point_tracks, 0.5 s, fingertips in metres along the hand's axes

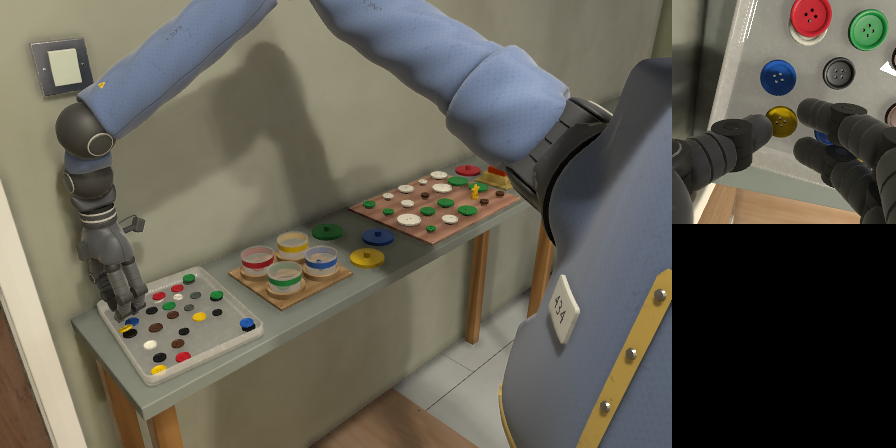R -413 155 1039, 2 90 44, 79 25 -55, 15, tips 0 -20 177, 15 18 178, -15 18 178. Base. Camera 612, -3 -90 -44
0: (105.9, 249.3, 0.986)
1: (113.9, 301.0, 1.049)
2: (124.5, 307.2, 1.030)
3 thumb: (0.000, -0.020, 0.177)
4 index: (0.015, 0.018, 0.178)
5 middle: (-0.015, 0.018, 0.178)
base: (0.000, 0.000, 0.000)

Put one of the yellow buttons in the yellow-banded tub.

0: (106.3, 251.1, 0.987)
1: (114.1, 302.6, 1.051)
2: (124.9, 308.9, 1.031)
4 index: (0.015, 0.019, 0.179)
5 middle: (-0.015, 0.019, 0.178)
